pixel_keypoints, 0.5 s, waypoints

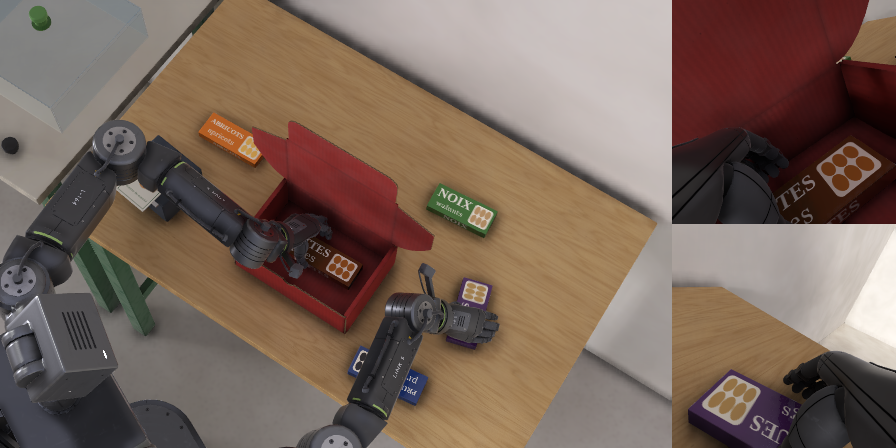R 253 171 1990, 15 3 99, 96 24 -16, 81, tips 13 -8 104, 18 87 105, 3 87 105, -10 87 102, -23 86 87. L -41 48 2020, 21 47 86, -58 77 -27, 60, tips 14 -3 105, 18 -76 106, 3 -75 106, -10 -74 102, -23 -74 92. Base. Camera 1905, 1 -41 -91

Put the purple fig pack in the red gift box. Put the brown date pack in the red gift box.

R629636505606621505657641505t500501500i500499500m500499500r500500500l500499500 L384422479410507467442443464t499511499i500489499m500488500r500487500l500488495
